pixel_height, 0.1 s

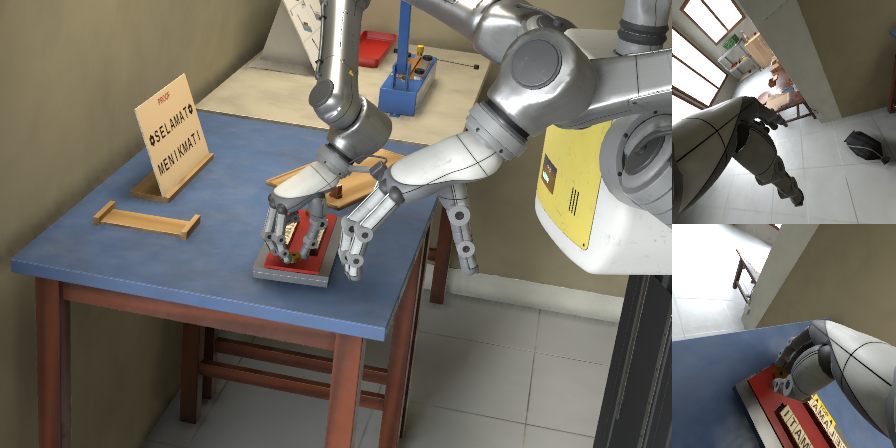R 0 770 1650, 0 100 0, -92 0 -39, 16, tips 16 34 134, 26 66 135, 6 66 135, -11 47 60. L 119 482 1038, 0 100 0, 99 0 16, 104, tips 9 10 133, 25 -112 135, 6 -113 135, -11 -113 131. Base. Camera 815, 3 40 92, 100 -9 0

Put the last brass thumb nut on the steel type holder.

R294251044500547500485t498516495i498492498m501492497r500499500 L409259333 B500500500
